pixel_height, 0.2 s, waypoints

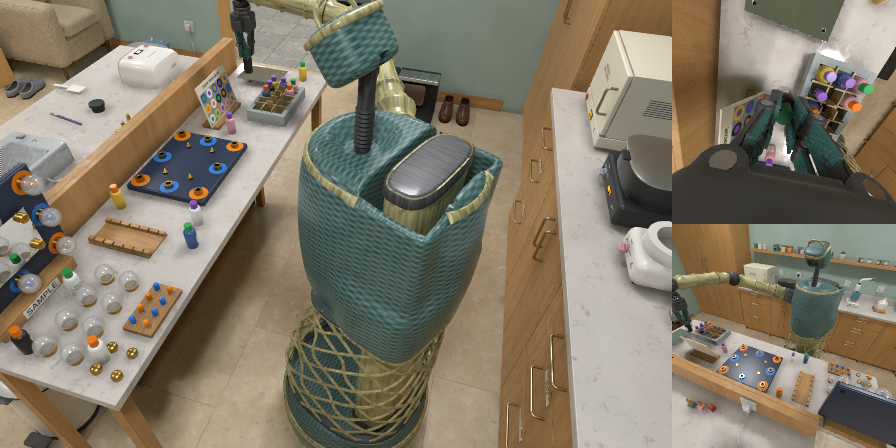R -329 802 1764, 0 100 1, 96 1 -28, 17. Base. Camera 1015, 2 70 71, 100 -2 0

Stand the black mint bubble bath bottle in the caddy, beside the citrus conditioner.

R256053212499500500494 B500500500
